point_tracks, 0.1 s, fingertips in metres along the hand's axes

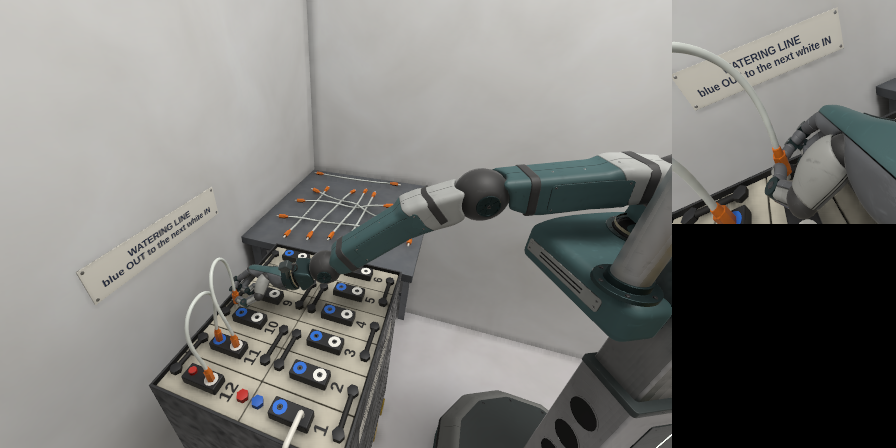R -242 181 755, -71 68 -18, -59 -43 68, 2, tips 19 34 107, 19 58 109, 7 45 63. Base. Camera 1479, -1 -84 -54
0: (270.5, 263.7, 0.777)
1: (234.6, 302.2, 0.747)
2: (231.1, 296.7, 0.763)
3 thumb: (0.019, 0.034, 0.107)
4 index: (0.019, 0.058, 0.109)
5 middle: (0.007, 0.045, 0.063)
base: (0.000, 0.000, 0.000)

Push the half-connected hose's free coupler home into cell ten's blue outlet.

0: (271.3, 265.2, 0.777)
1: (235.3, 303.5, 0.749)
2: (232.0, 298.2, 0.762)
3 thumb: (0.021, 0.059, 0.089)
4 index: (0.024, 0.032, 0.087)
